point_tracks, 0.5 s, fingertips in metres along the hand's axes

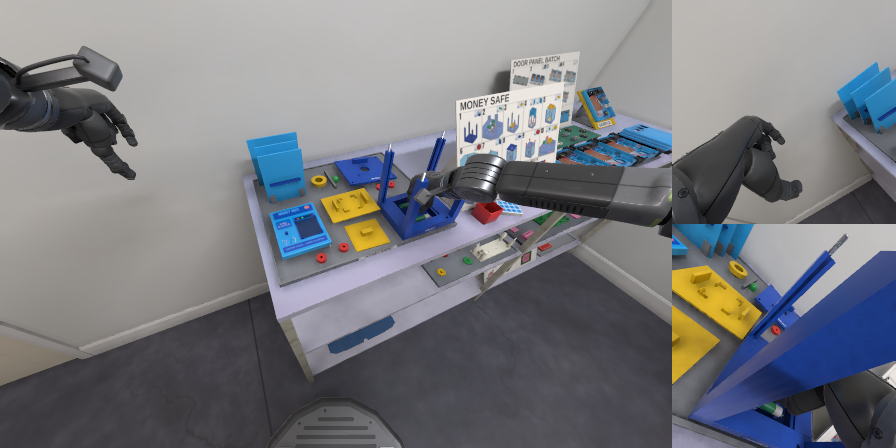R 226 -52 631, 5 55 83, -33 -78 53, 10, tips 15 33 124, 23 57 125, 7 59 125, -10 43 56, -22 42 51. L -347 -116 378, -9 48 87, 33 84 -43, 40, tips 15 -9 125, 15 -85 125, 6 -44 74, -10 -40 66, -21 -39 59. Base. Head 0 38. Camera 471, 0 -68 -73
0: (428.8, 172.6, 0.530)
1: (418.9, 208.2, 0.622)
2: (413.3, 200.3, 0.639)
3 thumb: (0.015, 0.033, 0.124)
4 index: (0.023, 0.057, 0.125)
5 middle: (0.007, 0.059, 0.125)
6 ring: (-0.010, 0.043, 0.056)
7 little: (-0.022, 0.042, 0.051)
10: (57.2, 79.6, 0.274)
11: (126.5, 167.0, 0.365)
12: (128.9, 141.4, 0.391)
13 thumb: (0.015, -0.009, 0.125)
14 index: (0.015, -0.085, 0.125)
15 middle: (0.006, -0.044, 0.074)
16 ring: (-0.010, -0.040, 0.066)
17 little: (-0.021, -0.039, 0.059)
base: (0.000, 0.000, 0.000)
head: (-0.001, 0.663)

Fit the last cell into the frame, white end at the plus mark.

0: (426.3, 176.9, 0.541)
1: (416.3, 209.7, 0.636)
2: (412.6, 204.5, 0.647)
3 thumb: (0.016, 0.041, 0.122)
4 index: (0.023, 0.052, 0.124)
5 middle: (0.006, 0.056, 0.123)
7 little: (-0.021, 0.041, 0.051)
10: (56.8, 79.4, 0.273)
11: (126.3, 167.0, 0.365)
12: (128.7, 141.3, 0.391)
14 index: (0.015, -0.084, 0.125)
17 little: (-0.021, -0.039, 0.060)
